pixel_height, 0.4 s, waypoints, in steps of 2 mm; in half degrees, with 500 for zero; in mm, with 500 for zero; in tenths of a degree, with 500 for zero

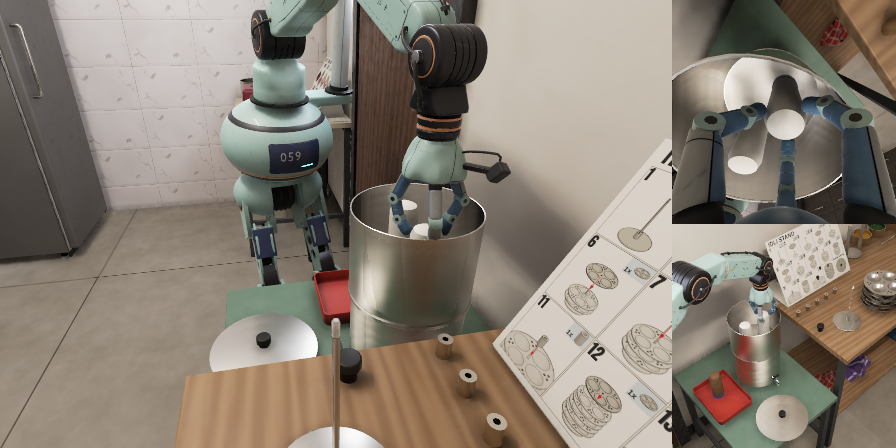R 141 294 547, 0 100 0, -92 0 -39, 48, tips 0 -31 146, 32 12 146, -24 20 146. Base. Camera 1179, 0 46 89, 100 0 0

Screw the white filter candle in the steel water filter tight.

R427215456500501500501t500500500i500501500m499499500 B500500500
